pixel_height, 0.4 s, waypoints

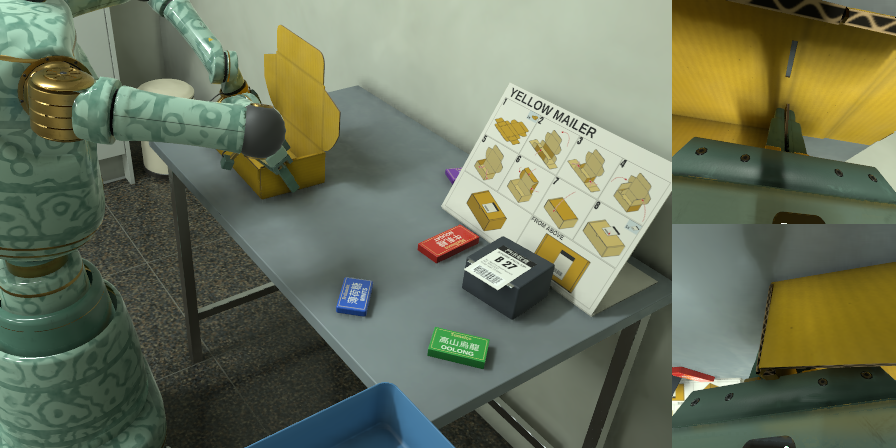R -78 840 1391, 47 87 14, -51 14 85, 23. L -174 847 1627, 33 93 17, -46 0 89, 2. Base. Camera 864, 2 56 83, 100 -3 0

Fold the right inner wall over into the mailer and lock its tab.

R290185016507501501477 L256137012501501497540 B500500500
